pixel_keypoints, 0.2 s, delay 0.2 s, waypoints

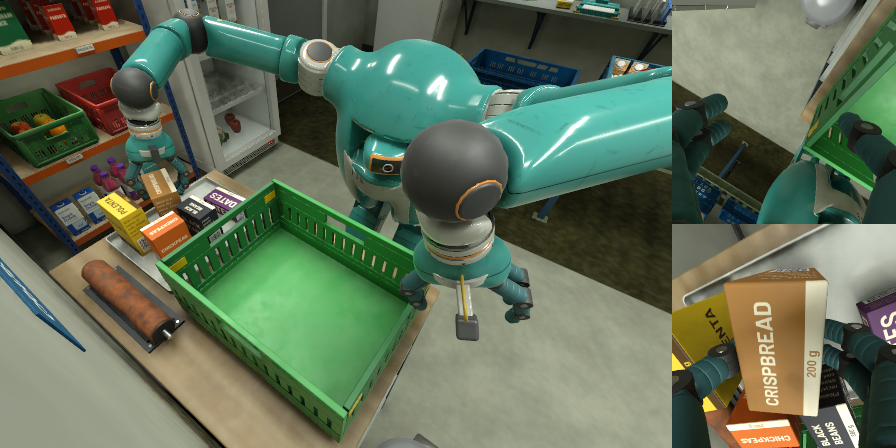R -405 -79 756, -14 73 67, 81 -30 51, 54, tips 0 -36 145, 12 35 147, -12 35 147. L 160 100 407, 33 58 74, -93 5 37, 90, tips 0 54 146, 12 -53 147, -12 -53 147. Base. Camera 619, 3 -69 -72

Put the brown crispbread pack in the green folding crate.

R311367479309442486337435476t500512498i500491499m500489498 L621543499581614500674619501t500500500i500500500m500500500 B500500500
